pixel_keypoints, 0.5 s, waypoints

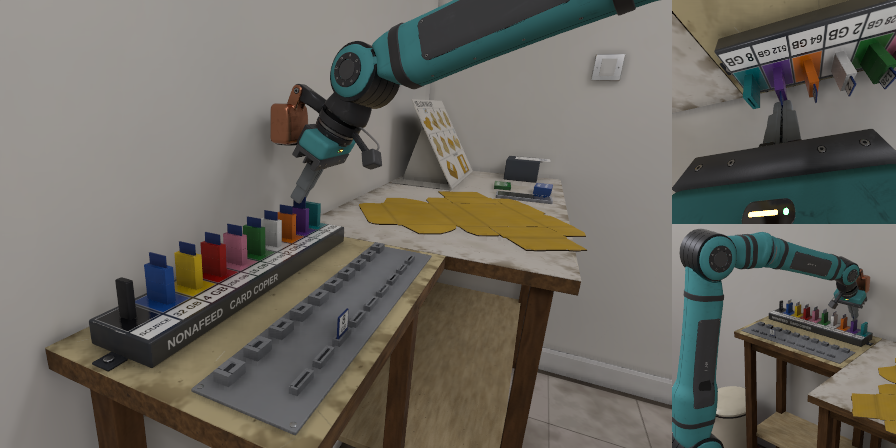R -62 -52 725, -48 75 45, -43 24 -87, 1. Camera 258, 4 -96 -29

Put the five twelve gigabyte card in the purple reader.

R496374503465460499461463506
